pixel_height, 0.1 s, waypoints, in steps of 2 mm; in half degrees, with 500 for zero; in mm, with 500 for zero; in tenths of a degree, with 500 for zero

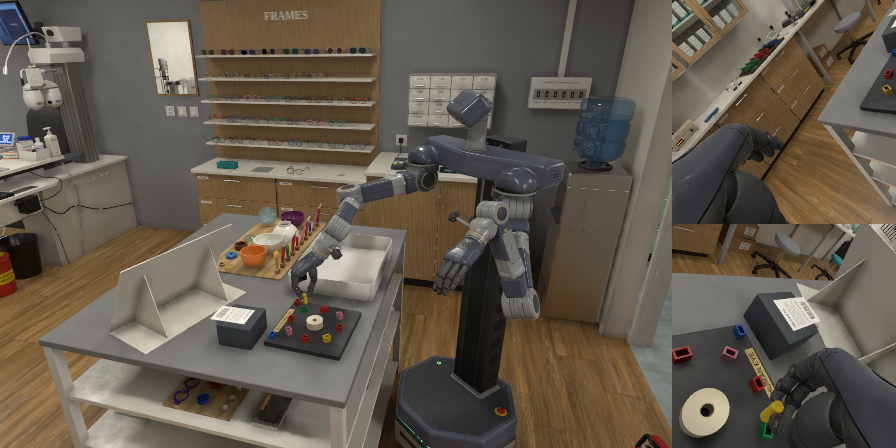R -110 743 1242, 0 100 0, -97 0 -23, 2, tips 15 38 124, 24 61 126, 6 49 124, -10 42 58, -22 41 52. L 304 625 1079, -17 98 -14, 73 22 65, 96, tips 15 12 123, 21 -106 124, 4 -106 125, -13 -107 122, -28 -104 102. Base. Camera 1688, -1 38 93, 100 2 0

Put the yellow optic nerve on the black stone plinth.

R311306463500499500498t503505499i498495498m500500500r500500500l501500499 L449284532500499500500 B501500500
